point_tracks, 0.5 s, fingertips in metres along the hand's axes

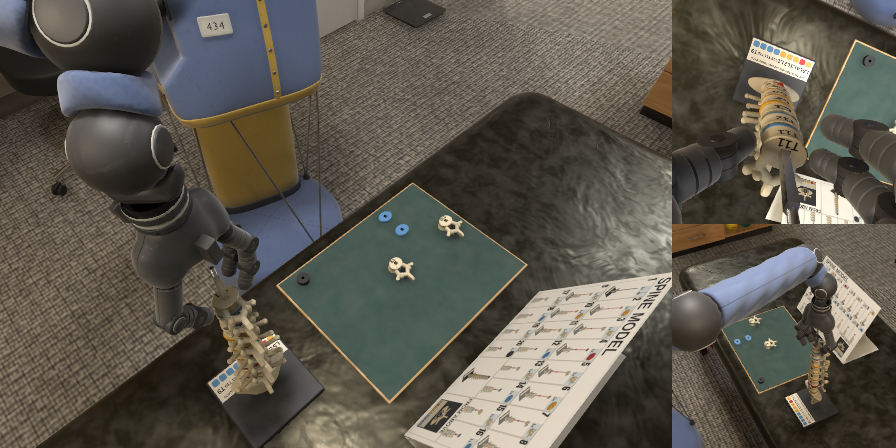R -149 88 587, 9 57 82, 50 -74 45, 44, tips 0 -33 176, 15 37 178, -15 31 180. Base. Camera 1551, -3 -61 -79
0: (183.8, 241.9, 0.488)
1: (201.8, 312.8, 0.572)
2: (232.7, 272.2, 0.601)
3 thumb: (0.000, -0.033, 0.176)
4 index: (0.015, 0.037, 0.178)
5 middle: (-0.015, 0.031, 0.180)
base: (0.000, 0.000, 0.000)

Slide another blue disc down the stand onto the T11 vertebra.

0: (183.8, 242.1, 0.488)
1: (199.7, 315.7, 0.570)
2: (234.6, 269.8, 0.603)
3 thumb: (0.000, -0.038, 0.177)
5 middle: (-0.015, 0.036, 0.178)
base: (0.000, 0.000, -0.001)
